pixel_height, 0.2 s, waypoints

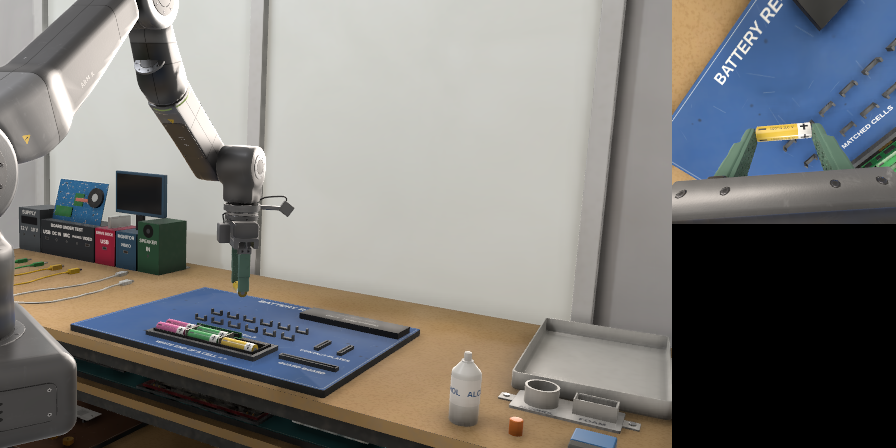R -172 292 1249, 0 100 0, 31 0 -95, 62. Base. Camera 368, 1 14 99, 100 -5 0

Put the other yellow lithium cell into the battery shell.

R244294078500453500493 B500500501
